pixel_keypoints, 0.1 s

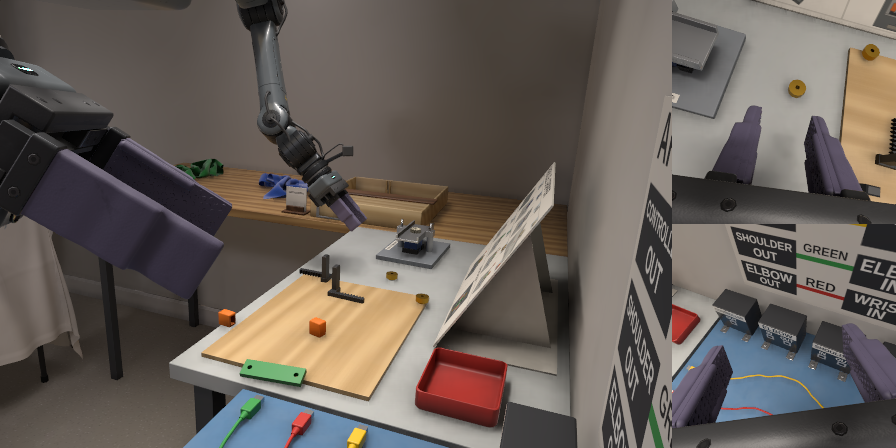R -74 4 279, 82 53 24, 15 20 -97, 94. L 45 -7 1184, 64 77 -2, -32 24 -92, 39. Base. Camera 1263, 3 -96 -28

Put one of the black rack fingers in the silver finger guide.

R143314501 L464440476496506471506496471 B500500500
